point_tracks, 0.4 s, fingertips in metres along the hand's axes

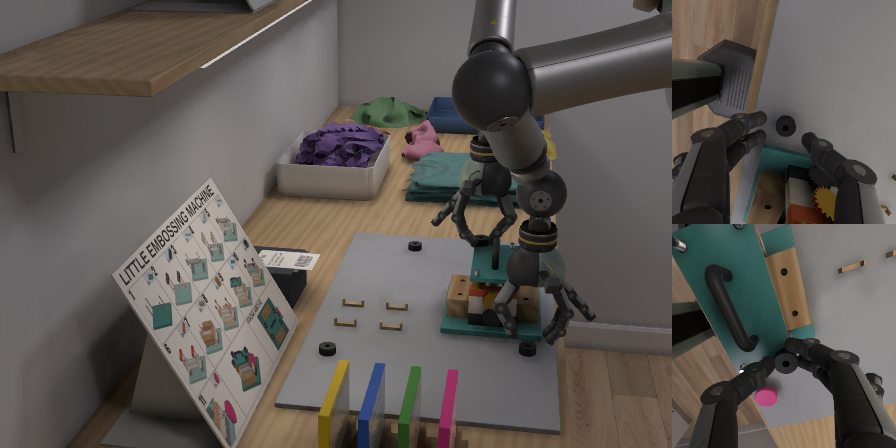R 266 21 1733, 1 93 36, -92 -14 38, 22, tips 0 -19 144, 23 10 144, 0 22 146, -23 96 135. L 317 170 1560, 0 93 36, -100 1 -2, 40, tips 0 30 145, 23 -28 147, 0 -28 147, -23 -103 129. Base. Camera 765, -1 -94 -35
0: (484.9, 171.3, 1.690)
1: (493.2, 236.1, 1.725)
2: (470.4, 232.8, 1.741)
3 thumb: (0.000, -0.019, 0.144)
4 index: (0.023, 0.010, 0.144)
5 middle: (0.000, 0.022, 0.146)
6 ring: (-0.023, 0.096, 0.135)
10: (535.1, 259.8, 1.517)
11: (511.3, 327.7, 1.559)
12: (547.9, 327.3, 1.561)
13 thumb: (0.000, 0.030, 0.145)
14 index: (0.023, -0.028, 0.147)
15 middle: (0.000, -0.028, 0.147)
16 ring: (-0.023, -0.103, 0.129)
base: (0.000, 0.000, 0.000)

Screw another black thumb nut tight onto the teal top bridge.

0: (484.5, 171.2, 1.689)
1: (486.3, 236.7, 1.721)
2: (476.5, 232.0, 1.743)
3 thumb: (0.000, -0.009, 0.141)
4 index: (0.023, 0.009, 0.144)
5 middle: (0.000, 0.011, 0.144)
6 ring: (-0.023, 0.090, 0.139)
10: (535.0, 259.8, 1.517)
11: (511.2, 327.7, 1.559)
12: (547.9, 327.3, 1.561)
15 middle: (0.000, -0.028, 0.146)
16 ring: (-0.023, -0.102, 0.129)
